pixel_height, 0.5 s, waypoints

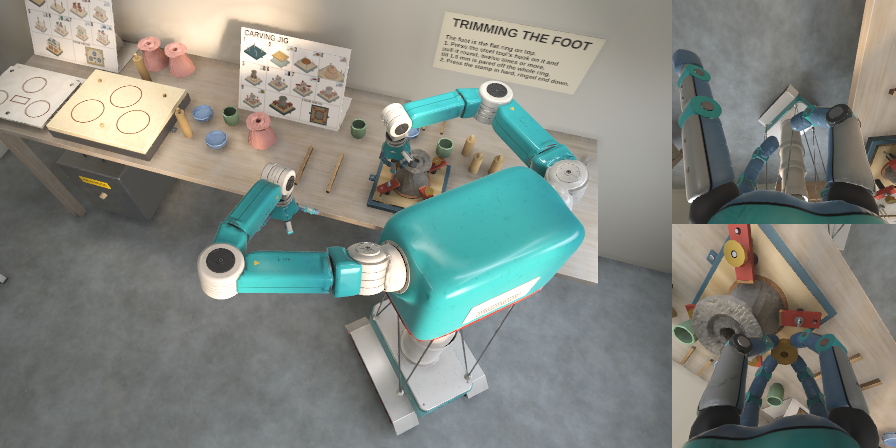R 189 1082 873, 12 99 7, -96 9 27, 23, tips 0 -17 123, 18 0 123, 0 19 122, -18 0 123. L -148 1083 657, -1 100 0, -36 0 93, 22, tips 0 18 111, 94 0 110, 0 -17 111, -94 0 110. Base. Camera 1256, 0 86 52, 100 0 0

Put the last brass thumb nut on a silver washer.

R390173137500502500485t500511495i485500493m500485493r517500492 L285222174500500500501t500500500i502500498m500500500r498500498 B500500500
